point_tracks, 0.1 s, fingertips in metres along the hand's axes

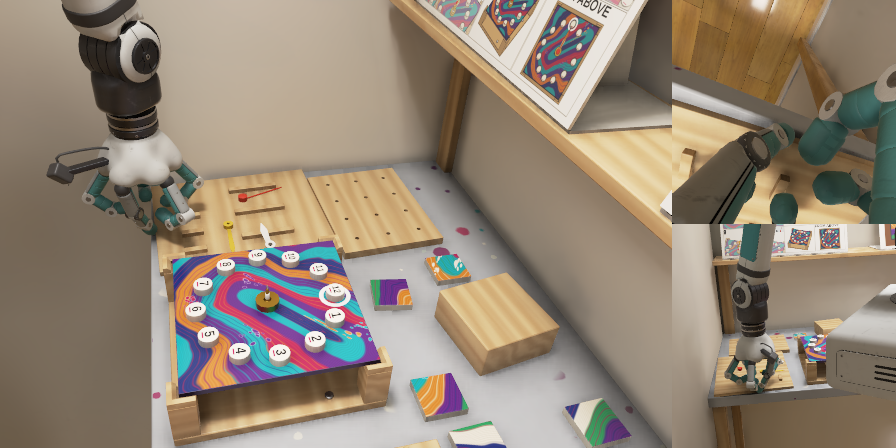R -260 1 805, -5 80 59, 26 -56 79, 21, tips 0 -1 147, 26 -8 109, 16 22 108, -16 22 108, -26 -9 109. Base. Camera 510, 5 -80 -59
0: (137.2, 148.9, 0.734)
1: (142.3, 232.3, 0.789)
2: (157.3, 216.0, 0.821)
3 thumb: (0.000, -0.001, 0.147)
4 index: (0.026, -0.008, 0.109)
5 middle: (0.016, 0.022, 0.108)
6 ring: (-0.016, 0.022, 0.108)
7 little: (-0.026, -0.009, 0.109)
base: (0.000, 0.000, 0.000)

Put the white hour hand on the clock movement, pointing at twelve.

0: (157.6, 147.5, 0.741)
1: (161.6, 230.3, 0.796)
2: (175.7, 214.2, 0.828)
3 thumb: (0.000, 0.000, 0.146)
5 middle: (0.016, 0.021, 0.108)
6 ring: (-0.016, 0.022, 0.109)
7 little: (-0.026, -0.009, 0.108)
